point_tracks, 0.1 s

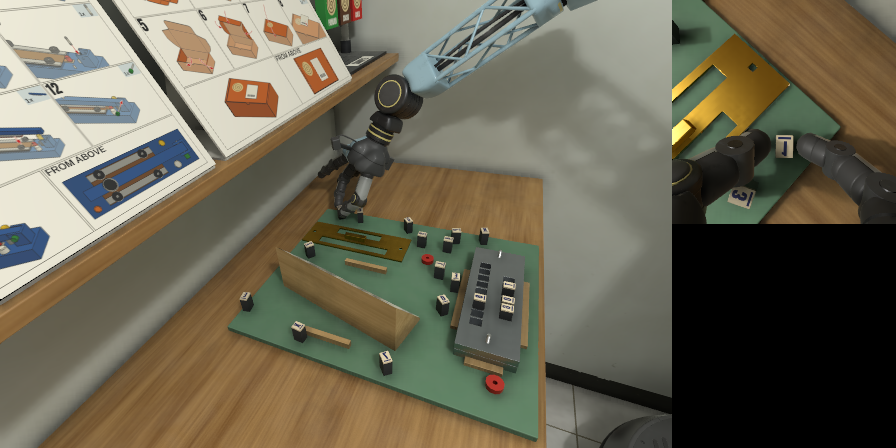R 17 -49 888, -43 80 41, -27 -55 79, 20, tips 0 -23 176, 30 124 157, 0 21 178, -30 124 157. Camera 511, -8 -82 -56
0: (364.2, 160.6, 0.838)
1: (344.1, 207.3, 0.872)
2: (339.4, 199.0, 0.904)
3: (0.000, -0.023, 0.176)
4: (0.030, 0.124, 0.157)
5: (0.000, 0.021, 0.178)
6: (-0.030, 0.124, 0.157)

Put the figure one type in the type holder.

0: (364.7, 161.8, 0.840)
1: (344.6, 208.3, 0.874)
2: (339.9, 199.9, 0.906)
3: (0.000, -0.024, 0.176)
5: (0.000, 0.020, 0.178)
